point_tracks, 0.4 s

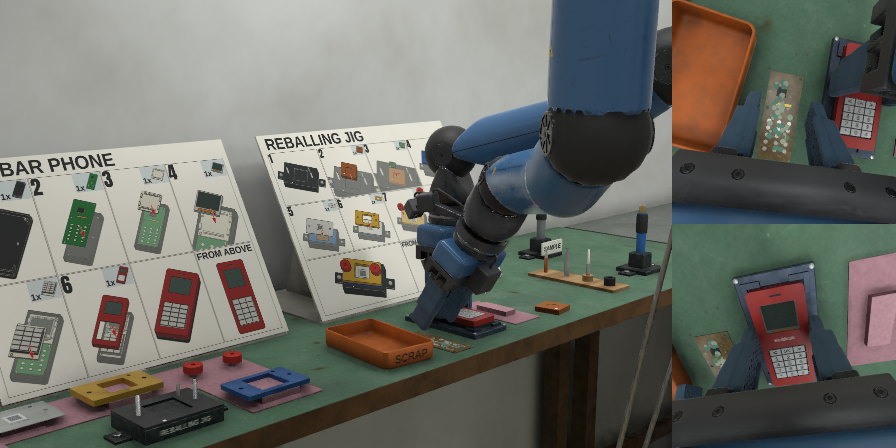R 165 118 1418, 1 98 19, 74 -14 66, 47. L 136 122 1332, -36 77 53, 73 -13 68, 45. Base. Camera 406, 0 -98 -18
0: (449.6, 223.1, 1.395)
1: (433.2, 308.6, 1.396)
2: (463.6, 299.7, 1.441)
10: (473.0, 246.2, 1.267)
11: (450.3, 307.8, 1.354)
12: (418.7, 317.0, 1.309)
base: (0.000, 0.000, 0.000)

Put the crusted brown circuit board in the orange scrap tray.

0: (449.5, 221.3, 1.395)
1: (435.7, 306.1, 1.399)
2: (461.1, 298.7, 1.436)
10: (472.9, 246.1, 1.267)
11: (450.1, 307.7, 1.354)
12: (418.6, 316.9, 1.309)
